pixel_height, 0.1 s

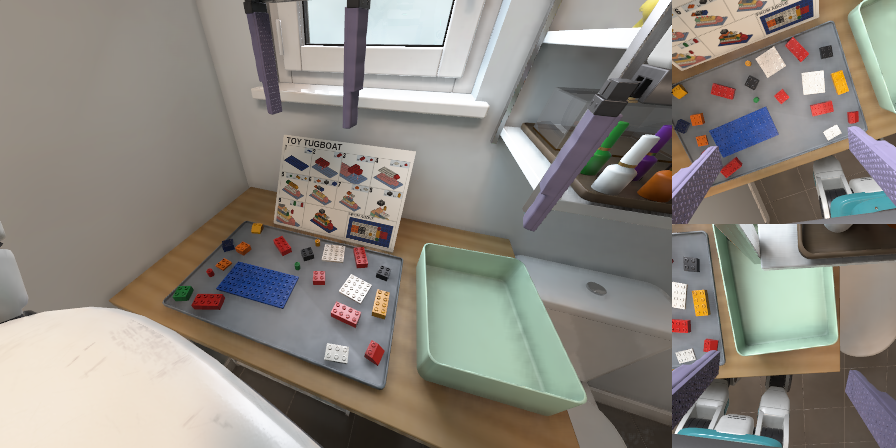R 281 155 161, 0 100 0, 85 0 -52, 128. L -40 85 363, 0 100 0, 85 0 -52, 128. Base. Head 31 40. Camera 513, 0 64 77, 100 0 0

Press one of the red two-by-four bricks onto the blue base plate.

R618238359 L294122412500497500500
